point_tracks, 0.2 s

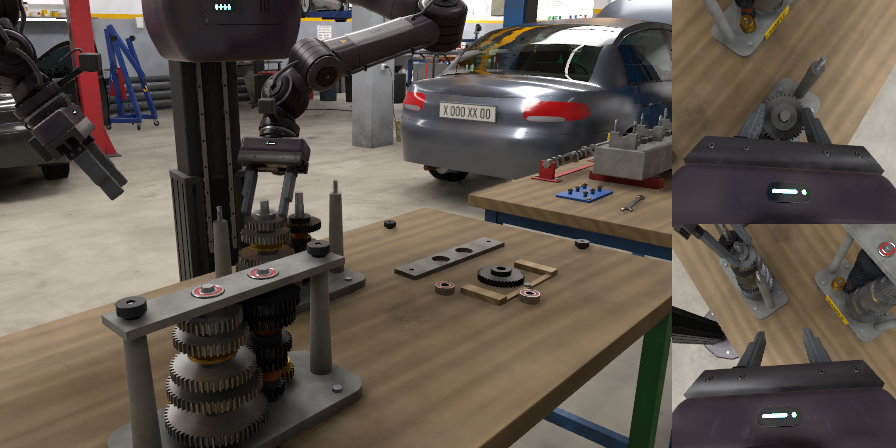R -310 -55 870, 56 74 36, 24 27 -93, 53. L -117 -25 1025, -14 95 -28, -96 -6 26, 53. Base. Camera 439, -1 -96 -29
0: (51.4, 114.6, 0.827)
1: (116.0, 178.2, 0.904)
2: (111.2, 189.4, 0.836)
10: (276.0, 141.3, 1.058)
11: (243.5, 206.3, 1.035)
12: (285.0, 208.8, 1.015)
base: (0.000, 0.000, 0.000)

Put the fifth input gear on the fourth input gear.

0: (51.5, 114.5, 0.827)
1: (116.0, 178.1, 0.904)
2: (111.2, 189.3, 0.836)
10: (278.6, 134.3, 1.059)
11: (246.2, 199.2, 1.035)
12: (287.7, 201.5, 1.016)
